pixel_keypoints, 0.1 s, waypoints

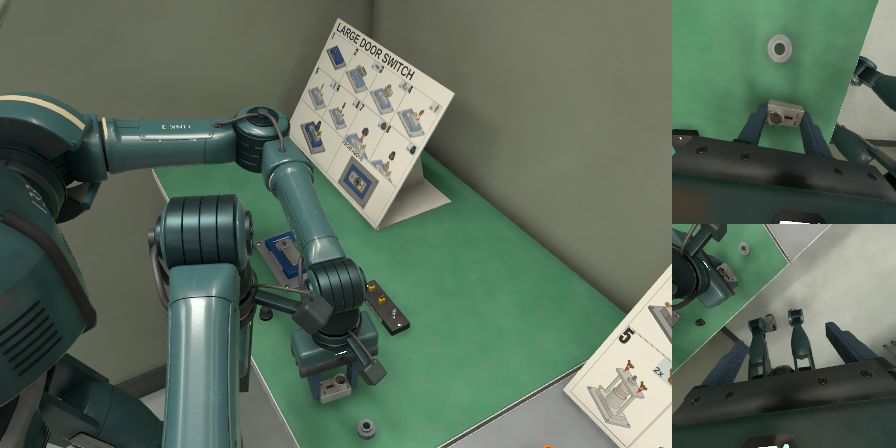R -103 166 560, -1 76 65, 6 65 -75, 110. L -3 235 799, -1 76 65, -94 22 -27, 46. Base. Camera 721, 1 -76 -65

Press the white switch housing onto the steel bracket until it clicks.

L497642488479729491513712488 B500500500
